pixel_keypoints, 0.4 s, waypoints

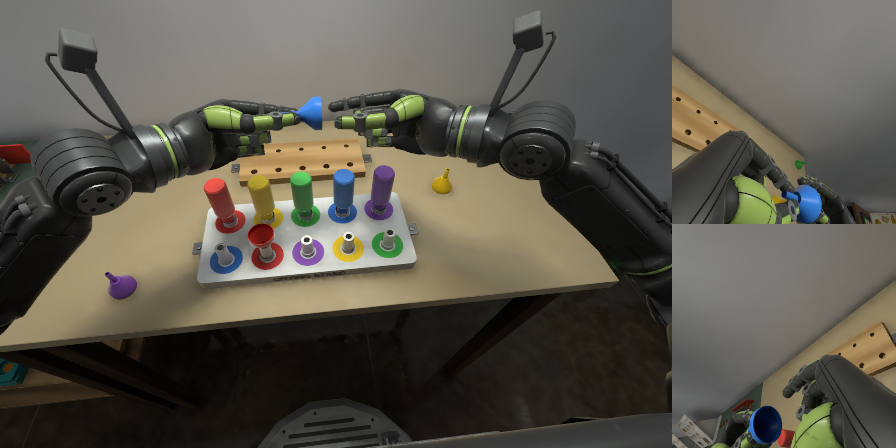R 8 -140 410, -99 9 -7, -11 -54 84, 40, tips 15 9 124, 15 84 125, 6 43 74, -10 40 66, -22 39 60. L -60 -135 406, 99 -10 10, 13 53 -84, 0, tips 15 -36 124, 16 -54 125, 7 -45 63, -11 -43 56, -22 -42 51. Base. Camera 484, 0 -60 -80

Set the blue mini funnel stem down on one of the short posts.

R583330497493344507490328489t500506500i500493500m500500500r500500500l500500500 L354348500t501493498i501507498m500501501r500500500l501500501 B500500500
